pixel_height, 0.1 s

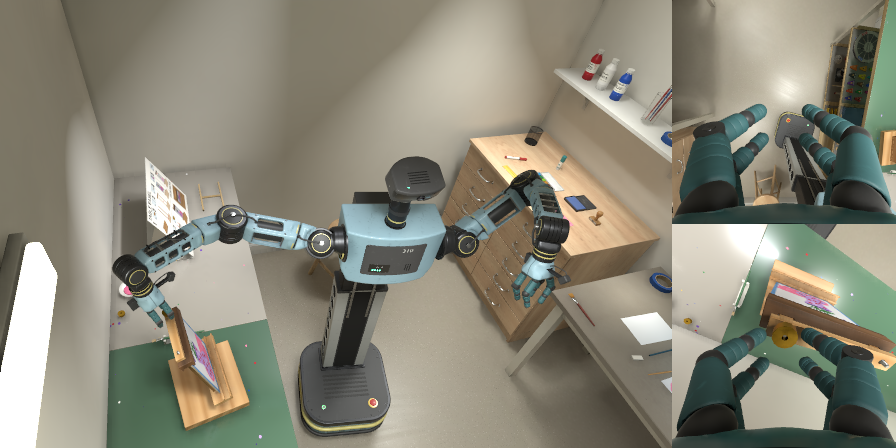R -383 1178 746, 18 98 5, 71 -10 -70, 35, tips 19 -26 131, 19 26 131, -19 25 131, -19 -25 131. L 672 978 753, 4 95 -31, -92 -9 -38, 36, tips 19 26 131, 19 -26 131, -19 -26 131, -19 26 131. Base. Camera 1589, 8 70 71, 99 -12 0

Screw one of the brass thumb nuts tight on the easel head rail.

R160314411500500500497t500504500i500496500m500496500r500504500 L529297612500500500501t500500500i500499500m500500500r500500500 B500500500
